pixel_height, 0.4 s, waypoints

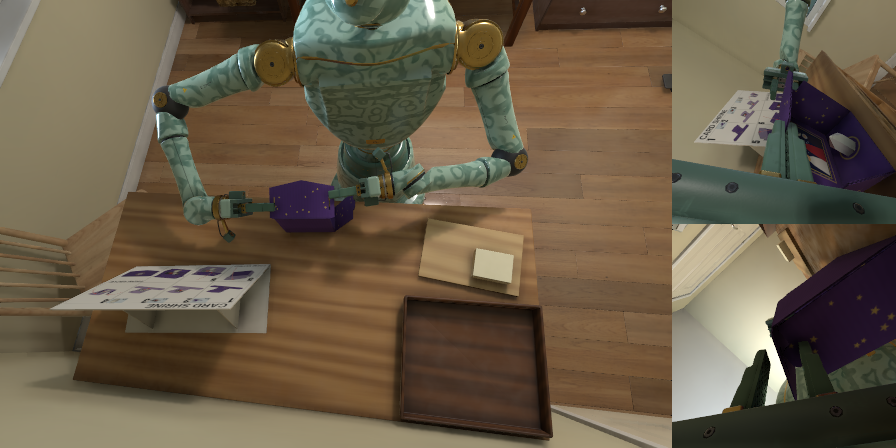R -273 859 345, 100 0 -3, 1 91 41, 32. L -106 847 368, -99 5 -10, 1 94 35, 1. Base. Camera 996, -11 94 32, 99 12 0

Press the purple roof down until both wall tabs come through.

R270206137 L333194145497500499499 B500500500
